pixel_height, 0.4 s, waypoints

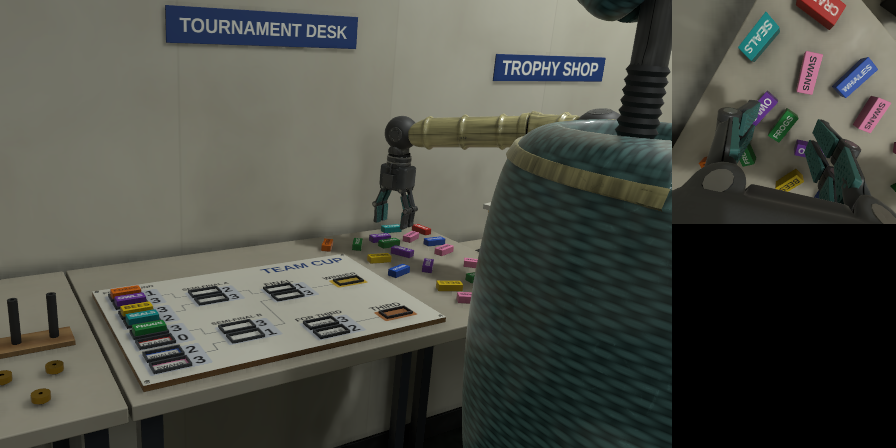R 179 485 1654, -1 100 0, 79 1 -62, 70. Base. Camera 545, 2 29 96, 100 -5 0

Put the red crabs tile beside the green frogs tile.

R422213044500527500500 B500500500
